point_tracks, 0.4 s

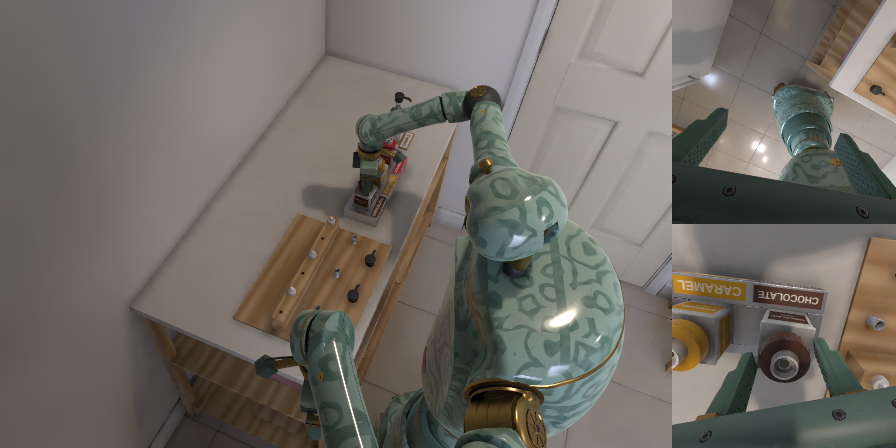R 89 -118 1613, -3 64 77, -6 77 -64, 59. L -24 288 905, -3 63 78, 15 -76 63, 110. Base. Camera 1292, 3 -63 -77
0: (368.4, 153.2, 1.520)
1: (365.5, 173.5, 1.638)
2: (364.9, 192.8, 1.588)
10: (321.4, 365.7, 0.812)
11: (327.1, 360.5, 0.946)
12: (314.0, 436.2, 0.864)
base: (0.000, 0.000, 0.000)

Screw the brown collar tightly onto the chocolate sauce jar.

0: (368.3, 153.0, 1.520)
1: (365.4, 175.6, 1.631)
2: (364.9, 190.2, 1.593)
10: (321.3, 365.9, 0.812)
11: (327.0, 360.7, 0.945)
12: (313.9, 436.4, 0.864)
